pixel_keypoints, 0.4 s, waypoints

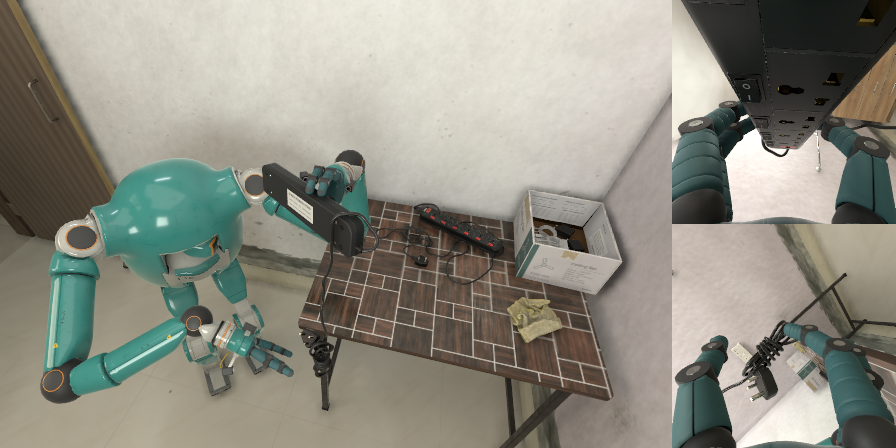R -121 337 882, 88 47 9, -17 13 98, 96, tips 0 -73 145, 12 8 147, -12 72 147. L -37 -31 688, -30 48 -83, -4 86 51, 62, tips 0 42 145, 12 -37 146, -12 -37 146. Camera 972, 0 -73 -68

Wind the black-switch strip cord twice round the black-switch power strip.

R405674500450716496448697504t500500500i500500500m500500500 L499437499479496495480449505t500467493i500519496m500522496
